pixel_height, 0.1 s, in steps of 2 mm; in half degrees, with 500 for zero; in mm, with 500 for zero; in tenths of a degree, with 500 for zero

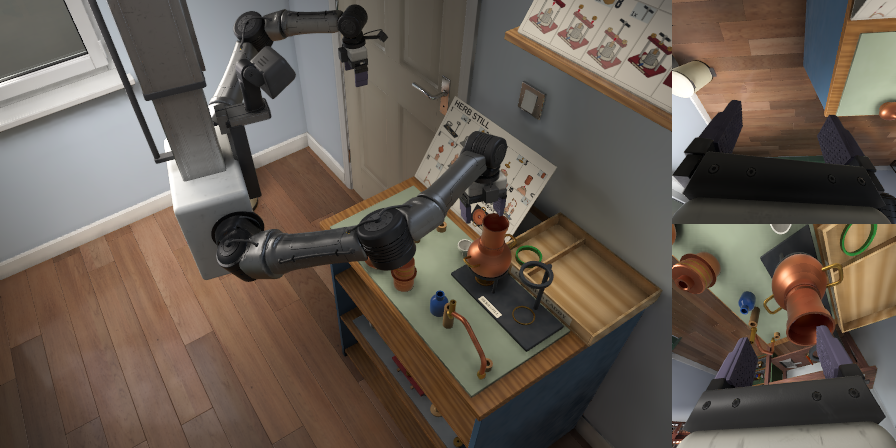R 281 976 927, 4 98 -18, 97 0 23, 74. L -11 925 1507, 0 100 0, 30 0 -95, 94. Base. Camera 2115, -6 73 68, 100 8 0

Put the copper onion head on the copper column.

R458210565510506503466 L355073595 B500500500
